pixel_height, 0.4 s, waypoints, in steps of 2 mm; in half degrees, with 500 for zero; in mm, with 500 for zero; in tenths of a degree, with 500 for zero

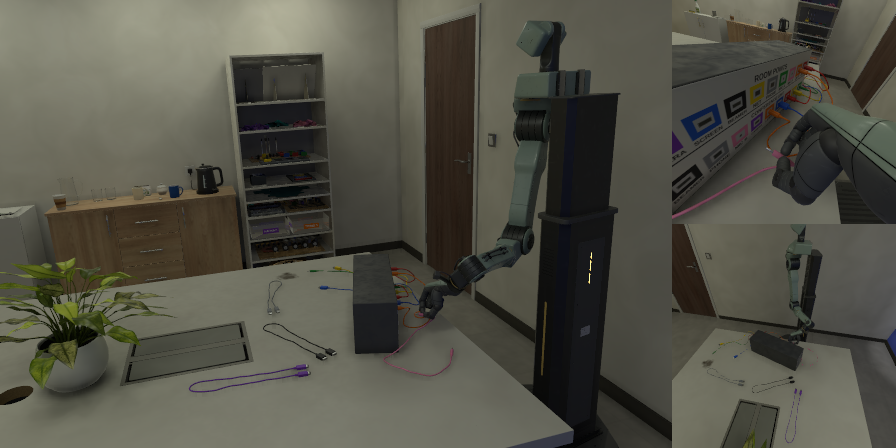R 259 766 1593, -41 91 -8, -18 1 98, 0, tips 22 43 129, 25 64 131, 8 54 75, -13 52 67. Base. Camera 1574, -1 26 97, 100 5 0

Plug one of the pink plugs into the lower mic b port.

R418319396499526495500t503514493i503487492m500500500r500500500 B500500500
